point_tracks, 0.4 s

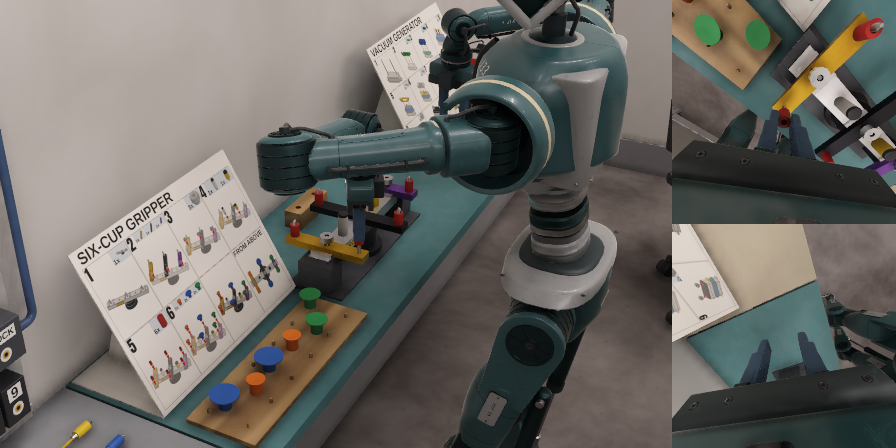R 263 -245 2112, 1 86 51, 79 30 -53, 39. L 43 13 1750, 1 86 50, -3 -50 86, 16. Base. Camera 1027, 0 -86 -50
0: (455.0, 63.4, 2.051)
1: (441.0, 110.9, 2.128)
2: (463.4, 117.2, 2.097)
10: (358.2, 172.7, 1.690)
11: (357.4, 225.2, 1.766)
12: (358.4, 235.1, 1.734)
base: (0.000, 0.000, 0.000)

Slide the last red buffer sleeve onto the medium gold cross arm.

0: (455.0, 63.2, 2.051)
1: (441.0, 110.7, 2.128)
2: (463.4, 117.0, 2.097)
10: (358.3, 183.4, 1.701)
11: (357.6, 237.3, 1.770)
12: (358.2, 242.8, 1.753)
